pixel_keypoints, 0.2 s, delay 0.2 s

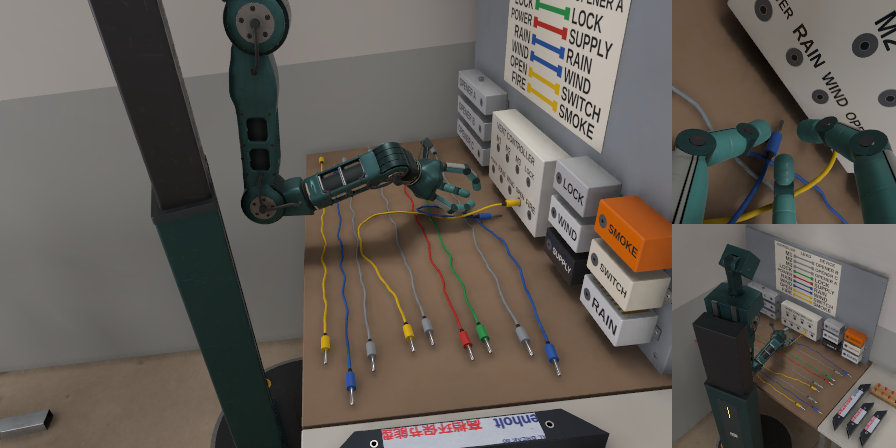R 302 -68 1087, 92 29 27, 24 15 -96, 27, tips 0 -22 152, 19 11 152, -20 11 152. Base. Camera 605, -11 -85 -52

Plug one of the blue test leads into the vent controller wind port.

R580424489620461485628461490t500500500i500500500m501500500 B500500500
